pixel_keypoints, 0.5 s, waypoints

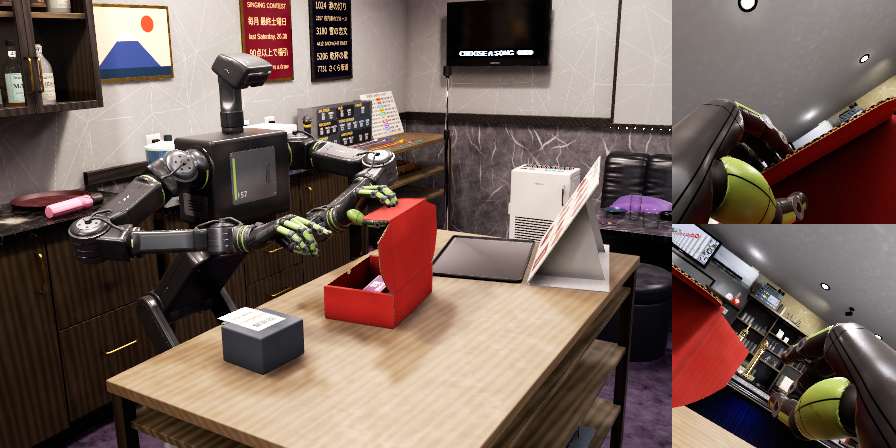R -45 58 1448, 78 57 -27, 42 -79 -44, 10, tips 16 48 122, 21 97 127, 4 49 125, -13 65 122, -29 66 110. L 114 -23 1586, 79 31 -53, -13 92 36, 29, tips 15 -27 124, 20 -71 125, 4 -70 126, -12 -69 122, -27 -70 109. Base. Camera 592, -3 -97 -25

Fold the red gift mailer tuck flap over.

R434491499474550500481529498t499495502i500494499m500501500r500486499l501487499 L507460501547497500551471502t500501500i500505500m500507499r500503500l500499500 B500500500
